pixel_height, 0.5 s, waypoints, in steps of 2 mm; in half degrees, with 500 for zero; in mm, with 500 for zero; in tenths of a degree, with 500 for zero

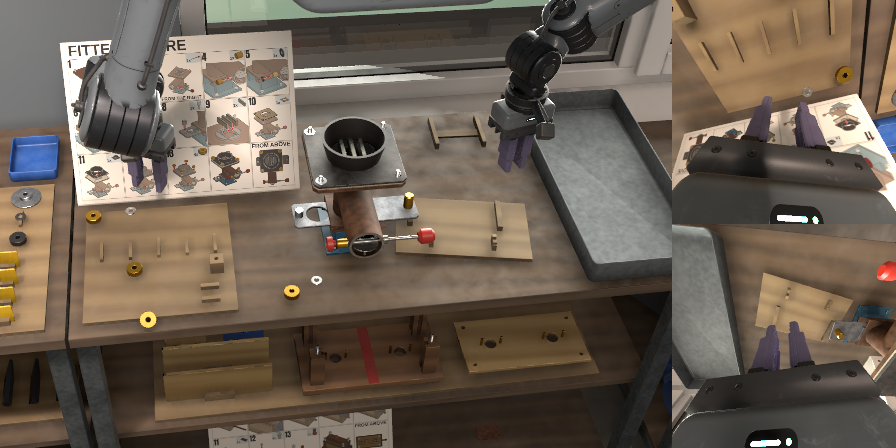R 345 1077 1291, 0 100 0, -91 0 -41, 18. L -289 1176 1324, 0 100 0, -96 0 29, 35. Base. Camera 2075, 3 69 72, 100 -4 0

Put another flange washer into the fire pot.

R511159499500500500500 L125189431500508500500 B499500500
